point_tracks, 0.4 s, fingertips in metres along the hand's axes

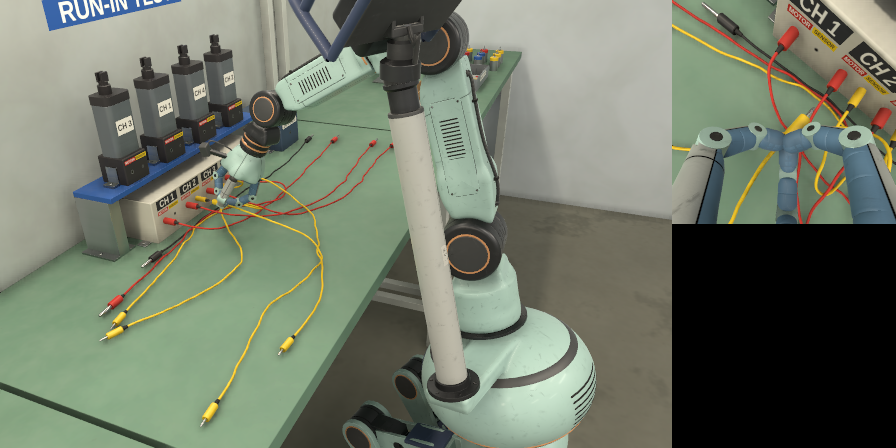R -246 -42 1260, -48 75 45, 21 -40 89, 0, tips 0 -7 133, 7 3 129, -5 8 134. Base. Camera 631, -3 -88 -48
0: (245.4, 159.9, 1.206)
1: (221.1, 205.4, 1.251)
2: (224.7, 202.1, 1.268)
3 thumb: (0.000, -0.007, 0.133)
4 index: (0.007, 0.003, 0.129)
5 middle: (-0.005, 0.008, 0.134)
base: (0.000, 0.000, 0.000)

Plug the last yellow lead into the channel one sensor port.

0: (224.4, 176.2, 1.223)
1: (197.9, 220.3, 1.261)
2: (200.9, 216.7, 1.280)
3 thumb: (0.000, 0.006, 0.122)
4 index: (-0.005, -0.003, 0.120)
5 middle: (0.011, -0.006, 0.117)
